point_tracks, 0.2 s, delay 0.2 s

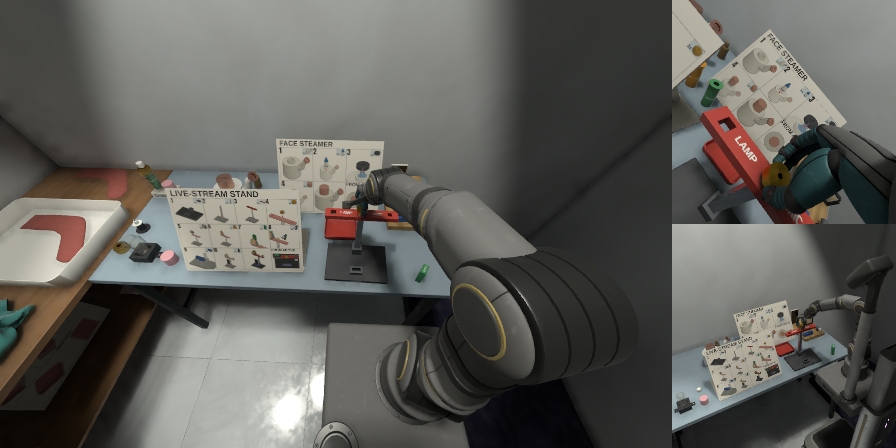R 76 -44 662, -2 62 78, -9 -78 62, 24, tips 12 21 104, 20 56 105, 6 57 105. Base. Head 2 52. Camera 1543, 0 -62 -78
0: (365.6, 176.0, 0.568)
1: (361.9, 213.5, 0.648)
2: (359.5, 202.7, 0.675)
3: (0.012, 0.021, 0.104)
4: (0.020, 0.056, 0.105)
5: (0.006, 0.057, 0.105)
base: (0.000, 0.000, 0.000)
head: (0.039, 0.900)

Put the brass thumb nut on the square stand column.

0: (365.8, 176.2, 0.569)
1: (357.9, 211.0, 0.656)
2: (363.1, 205.2, 0.671)
3: (0.014, 0.028, 0.103)
4: (0.019, 0.052, 0.104)
5: (0.006, 0.052, 0.104)
head: (0.037, 0.897)
